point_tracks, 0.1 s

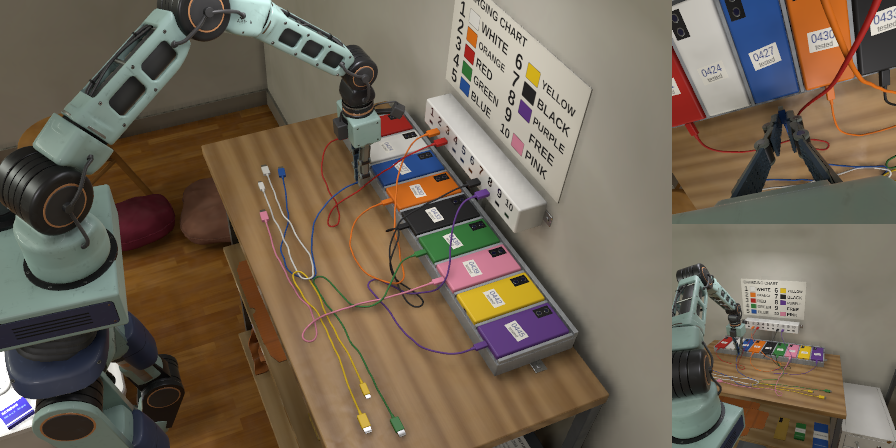R 56 -107 1548, 7 68 73, 37 66 -65, 11. Base. Camera 1087, -1 -70 -71
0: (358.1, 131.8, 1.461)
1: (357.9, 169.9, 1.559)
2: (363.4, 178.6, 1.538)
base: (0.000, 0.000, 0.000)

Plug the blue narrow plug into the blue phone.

0: (360.5, 131.5, 1.463)
1: (361.0, 171.1, 1.557)
2: (364.7, 176.8, 1.544)
